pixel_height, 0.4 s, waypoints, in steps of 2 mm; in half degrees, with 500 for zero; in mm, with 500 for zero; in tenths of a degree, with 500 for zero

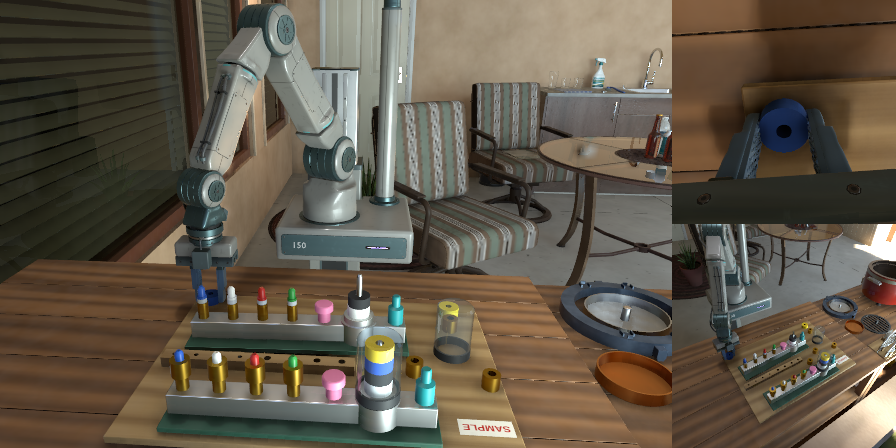R -251 481 892, 0 100 0, 100 0 -4, 35. Base. Camera 1308, 0 34 94, 100 0 0

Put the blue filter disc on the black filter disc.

R260276447500500500497 B500500500
